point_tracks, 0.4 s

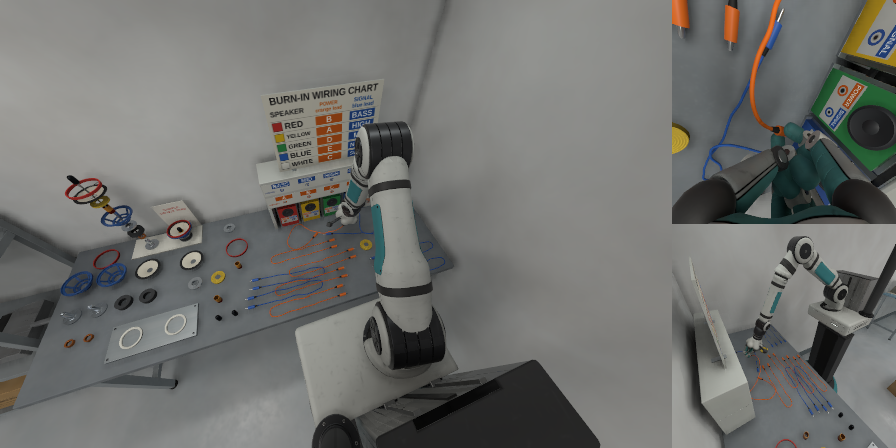R 42 -24 1088, -9 22 97, 34 -91 24, 22, tips 0 34 67, -12 14 89, 7 2 139, -13 5 141, 17 4 82. Base. Camera 918, 0 -61 -80
0: (347.2, 211.5, 0.971)
1: (342.1, 222.0, 1.083)
2: (345.0, 214.3, 1.093)
3: (0.000, 0.034, 0.067)
4: (-0.012, 0.014, 0.089)
5: (0.007, 0.002, 0.139)
6: (-0.013, 0.005, 0.141)
7: (0.017, 0.004, 0.082)
base: (0.000, 0.000, 0.000)

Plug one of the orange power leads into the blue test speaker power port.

0: (357.7, 212.7, 0.997)
1: (350.8, 218.0, 1.114)
2: (351.6, 212.8, 1.116)
3: (0.000, 0.030, 0.095)
4: (0.006, -0.002, 0.024)
5: (-0.008, 0.001, 0.132)
6: (0.000, 0.000, 0.134)
7: (-0.005, 0.005, 0.020)
